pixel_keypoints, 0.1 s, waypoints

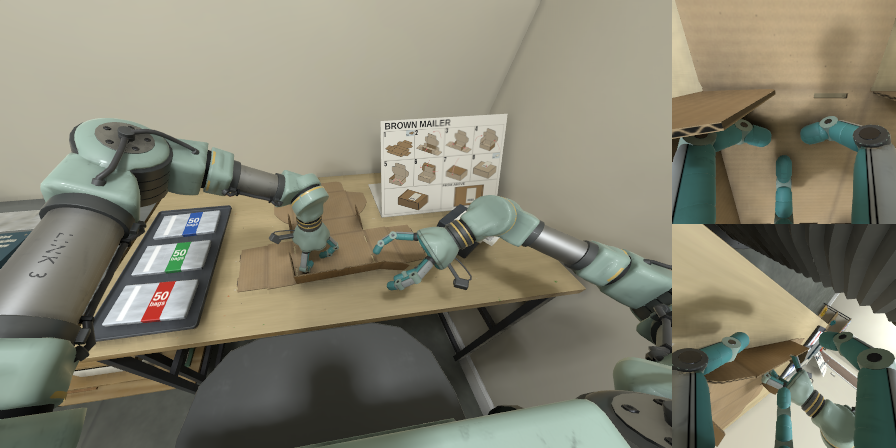R 126 107 518, -80 52 29, -56 -49 -67, 89, tips 0 -52 147, 46 26 146, -46 26 146. L -63 101 648, 0 69 73, -67 -54 51, 34, tips 0 28 130, 20 -12 129, -20 -12 129. Base. Camera 533, 0 -70 -72

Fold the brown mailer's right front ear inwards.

R601529503561578499544555509t500500500i500500500m501499501 L474515511472545512484565504t500499502i503499502m497499502 B500500500
